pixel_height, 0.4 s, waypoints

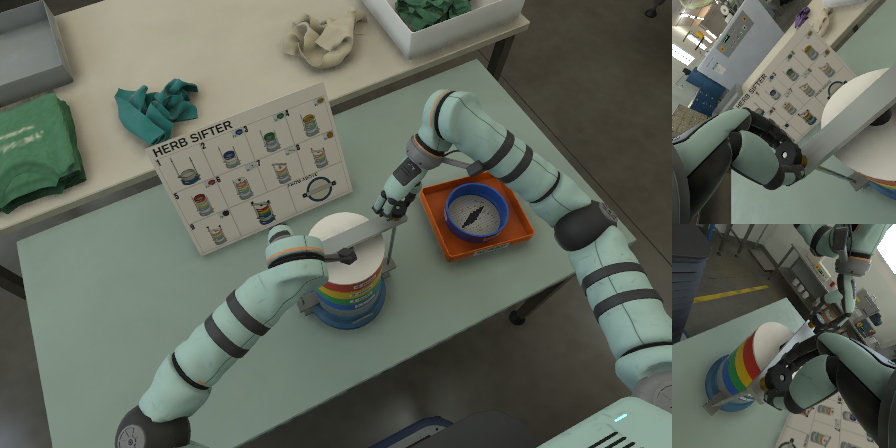R 90 750 423, 1 100 0, -84 1 -54, 26, tips 12 20 104, 18 60 105, 3 59 104. L -104 750 329, 0 100 -1, 47 -1 -88, 26, tips 13 -20 104, 17 -59 105, 3 -59 104. Base. Camera 1062, -3 89 46, 100 3 0

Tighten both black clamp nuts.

R397207313500601501485t503526491i499481494m500492497 L288256312501602500485t502475491i499517495m500509497 B500500500
